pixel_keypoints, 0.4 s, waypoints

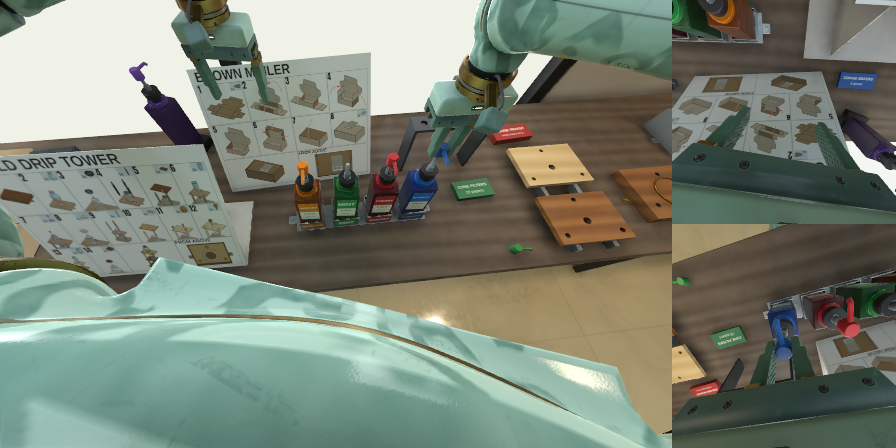R 203 -144 431, 0 43 90, -100 7 -4, 21. L -192 -263 450, 0 43 90, -99 -9 5, 90. Base. Camera 565, 0 -43 -90

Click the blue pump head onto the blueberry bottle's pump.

R634309535609394526593395527 L374192500 B500500500
